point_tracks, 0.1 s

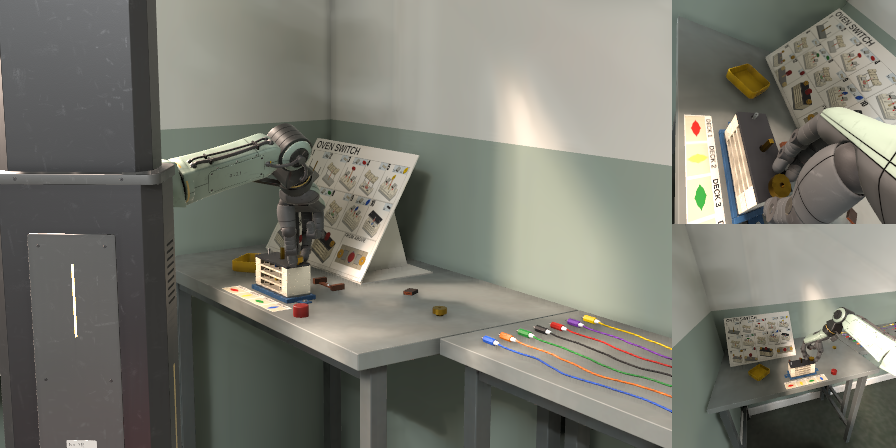R -79 61 2106, 1 98 19, 21 -19 96, 31, tips 20 31 149, 30 81 150, 8 81 150, -13 49 79. Base. Camera 545, 0 -98 -19
0: (294.1, 194.2, 2.083)
1: (292.1, 256.6, 2.082)
2: (298.2, 251.1, 2.131)
3: (0.020, 0.031, 0.149)
4: (0.030, 0.081, 0.150)
5: (0.008, 0.081, 0.150)
6: (-0.013, 0.049, 0.079)
base: (0.000, 0.000, 0.000)

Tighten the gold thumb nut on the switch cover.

0: (295.0, 194.1, 2.084)
1: (296.0, 256.2, 2.085)
2: (294.8, 251.5, 2.128)
3: (0.020, 0.036, 0.149)
4: (0.030, 0.077, 0.150)
5: (0.008, 0.077, 0.150)
